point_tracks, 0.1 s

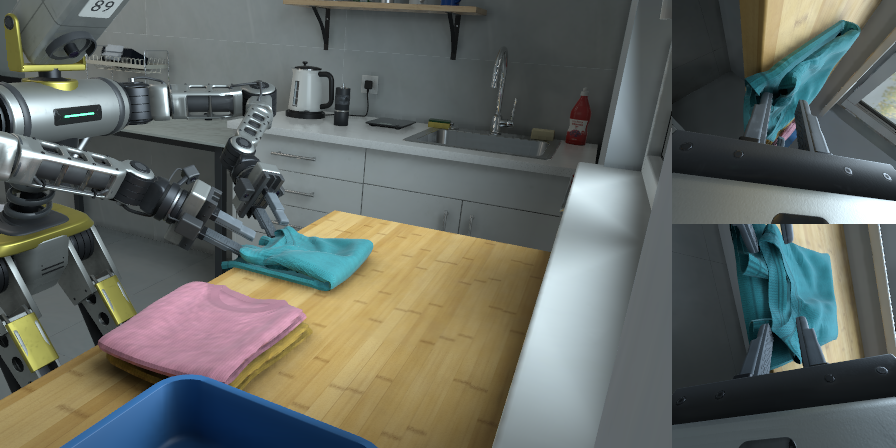R -163 31 1003, 84 47 28, 55 -69 -47, 28. L -113 4 1093, 45 72 -53, 55 -69 -47, 28. Base. Camera 386, 6 -95 -31
0: (179.3, 207.6, 0.970)
1: (235.5, 249.8, 1.015)
2: (248.5, 231.0, 0.992)
10: (252.4, 182.3, 1.157)
11: (282.2, 216.3, 1.082)
12: (269.7, 233.6, 1.104)
base: (0.000, 0.000, 0.000)

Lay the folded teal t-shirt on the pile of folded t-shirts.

0: (179.3, 207.6, 0.970)
1: (239.2, 244.4, 1.008)
2: (244.7, 236.5, 0.998)
10: (252.4, 182.3, 1.157)
11: (278.5, 221.5, 1.088)
12: (273.2, 228.7, 1.098)
